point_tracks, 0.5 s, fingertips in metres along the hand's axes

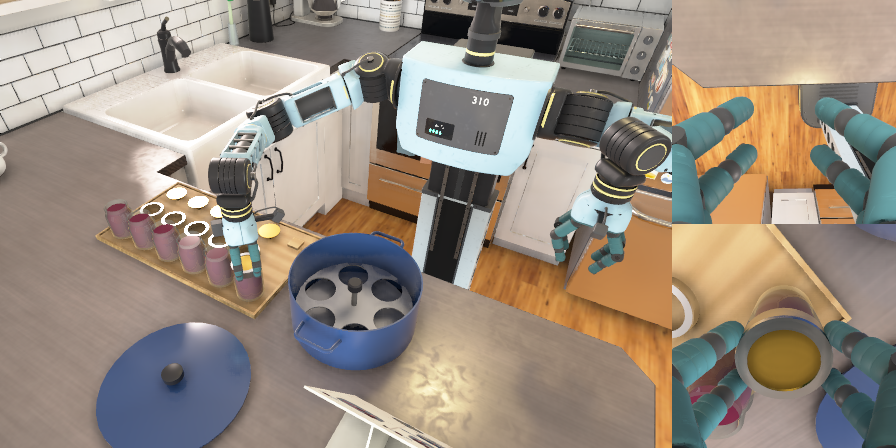R -193 83 924, -1 77 63, 30 61 -74, 49, tips 19 -32 130, 19 33 131, -19 33 131, -19 -33 131. L 438 55 776, -1 77 64, -85 -34 40, 38, tips 18 27 131, 19 -27 131, -19 -27 131, -19 27 131. Base. Camera 754, 1 -77 -64
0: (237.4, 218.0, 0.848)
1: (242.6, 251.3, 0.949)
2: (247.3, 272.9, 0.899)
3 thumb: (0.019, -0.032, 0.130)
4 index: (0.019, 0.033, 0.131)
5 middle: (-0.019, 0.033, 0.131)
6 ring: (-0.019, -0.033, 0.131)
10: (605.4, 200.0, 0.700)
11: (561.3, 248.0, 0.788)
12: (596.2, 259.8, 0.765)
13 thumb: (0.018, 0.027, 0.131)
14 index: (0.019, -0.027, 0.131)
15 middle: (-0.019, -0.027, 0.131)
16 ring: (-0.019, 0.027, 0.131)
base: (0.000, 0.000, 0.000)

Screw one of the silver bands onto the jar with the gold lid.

0: (237.1, 216.9, 0.847)
1: (230.5, 253.0, 0.941)
2: (260.0, 268.9, 0.904)
3 thumb: (0.018, -0.040, 0.130)
4 index: (0.019, 0.040, 0.131)
5 middle: (-0.019, 0.040, 0.131)
6 ring: (-0.019, -0.040, 0.131)
10: (605.2, 199.9, 0.700)
11: (561.2, 247.9, 0.788)
12: (595.9, 259.6, 0.765)
14 index: (0.019, -0.028, 0.131)
